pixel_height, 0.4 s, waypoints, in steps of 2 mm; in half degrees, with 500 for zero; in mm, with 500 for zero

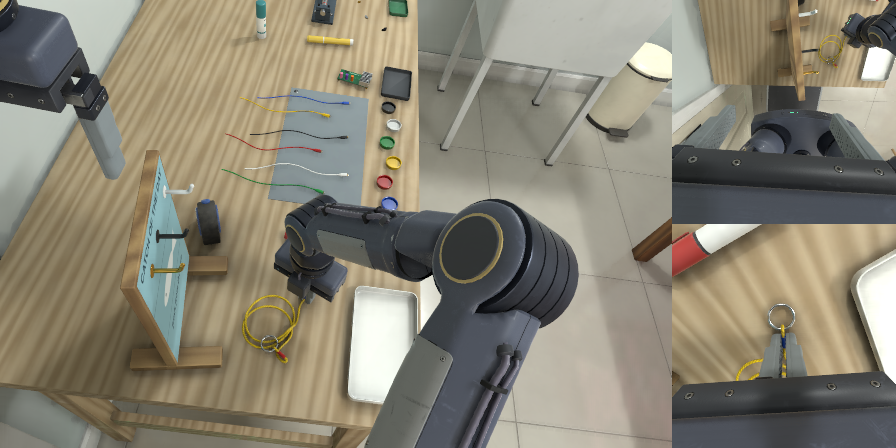R 35 775 363, 0 100 -1, 86 0 -51, 4. L -211 320 271, 0 100 0, 99 0 -15, 110. Camera 1589, 9 83 55, 99 -11 0

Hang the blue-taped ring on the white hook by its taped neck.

R307284426507543493496 L039147635
